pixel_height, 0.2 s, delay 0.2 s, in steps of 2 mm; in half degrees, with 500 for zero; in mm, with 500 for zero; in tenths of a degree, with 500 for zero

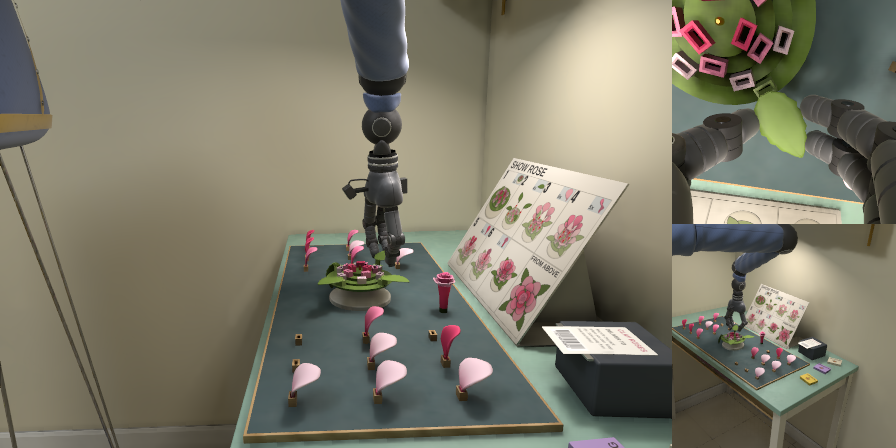R 99 282 928, 4 99 11, -26 -9 96, 32, tips 0 -30 176, 15 22 178, -15 28 178. Base. Camera 1174, 0 23 97, 100 2 0

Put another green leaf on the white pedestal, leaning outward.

R384254441500500500485t500508498i500493498m500494499 B500500500
